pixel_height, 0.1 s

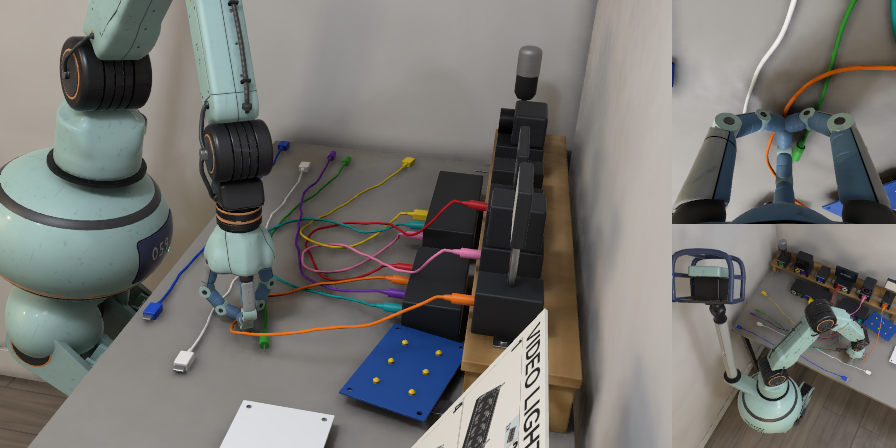R -110 644 979, 0 100 1, 98 0 -21, 0, tips 0 -6 133, 6 5 133, -7 5 133. Base. Camera 652, 1 45 89, 100 -3 0

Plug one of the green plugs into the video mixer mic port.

R245310029500502500537t500527469i468481452m532481454 B500500500
